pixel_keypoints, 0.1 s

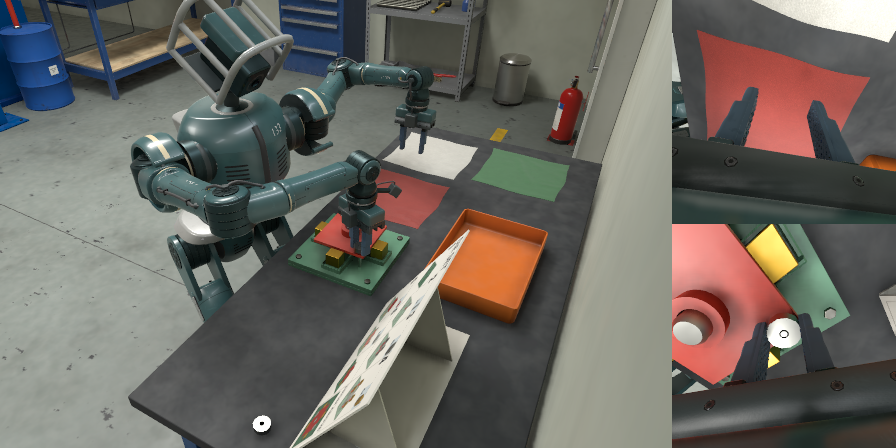R 57 52 1186, 0 82 57, 61 45 -65, 29. L 230 -233 1530, -3 85 53, 87 28 -40, 50. Base. Camera 819, -1 -81 -58

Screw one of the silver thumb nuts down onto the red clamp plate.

R524467501517525498529538502 L579327500 B500500500
